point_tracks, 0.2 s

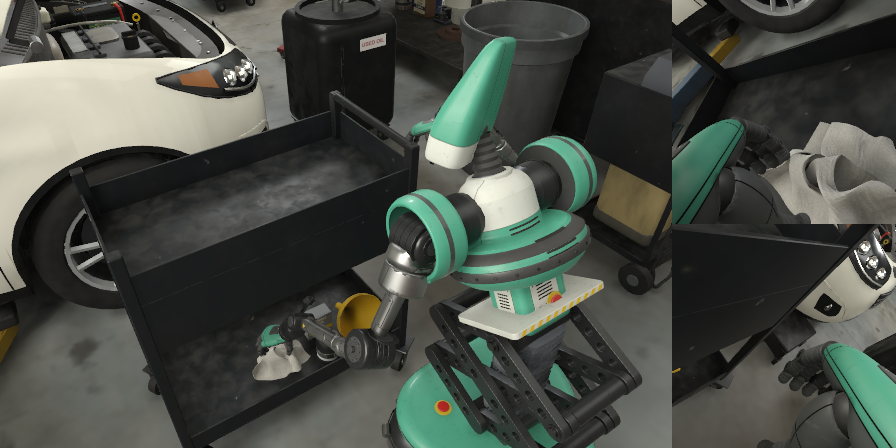R 253 -201 1615, 4 78 62, -84 -32 45, 60, tips 15 9 124, 21 84 126, 4 85 125, -12 85 122, -27 87 110. L -182 395 1700, 5 75 66, 94 19 -29, 56, tips 15 -12 125, 21 -83 126, 4 -83 125, -13 -83 121, -27 -85 109. Camera 1630, -3 -78 -63
0: (422.1, 119.8, 1.540)
1: (431.8, 159.4, 1.597)
2: (407.6, 152.4, 1.633)
3: (0.015, 0.009, 0.124)
4: (0.021, 0.084, 0.126)
5: (0.004, 0.085, 0.125)
6: (-0.012, 0.085, 0.122)
7: (-0.027, 0.087, 0.110)
10: (272.6, 324.1, 1.621)
11: (288.4, 351.3, 1.688)
12: (266.5, 345.0, 1.711)
13: (0.015, -0.012, 0.125)
14: (0.021, -0.083, 0.126)
15: (0.004, -0.083, 0.125)
16: (-0.013, -0.083, 0.121)
17: (-0.027, -0.085, 0.109)

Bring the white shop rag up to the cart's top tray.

0: (422.1, 119.8, 1.541)
1: (431.9, 159.4, 1.597)
2: (407.6, 152.4, 1.633)
4: (0.021, 0.085, 0.126)
5: (0.004, 0.084, 0.125)
10: (256.3, 333.7, 1.613)
11: (273.3, 358.5, 1.686)
12: (251.3, 355.4, 1.699)
13: (0.015, -0.011, 0.125)
14: (0.021, -0.082, 0.125)
15: (0.004, -0.082, 0.125)
17: (-0.028, -0.085, 0.109)
